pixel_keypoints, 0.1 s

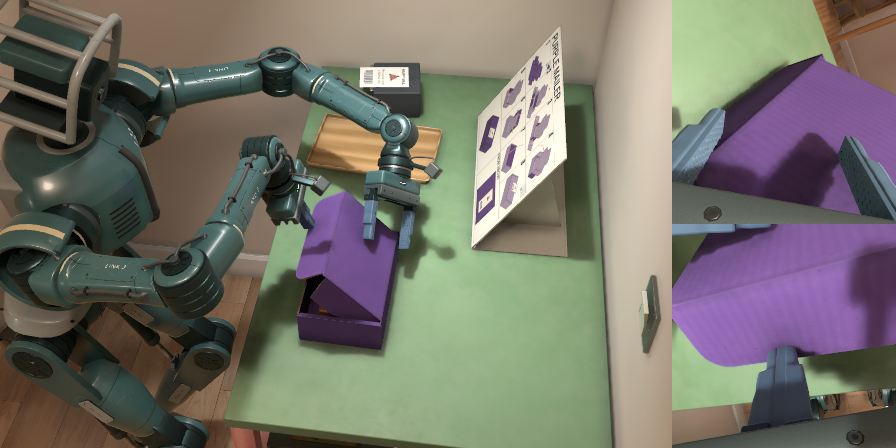R -53 -5 1707, 34 54 77, -15 84 -52, 0. L 97 28 1740, -13 98 -14, -71 -19 -68, 90. Base. Camera 1391, -3 -69 -72

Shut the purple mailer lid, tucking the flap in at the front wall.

R447439501473487501471501501 L556431503 B500500500
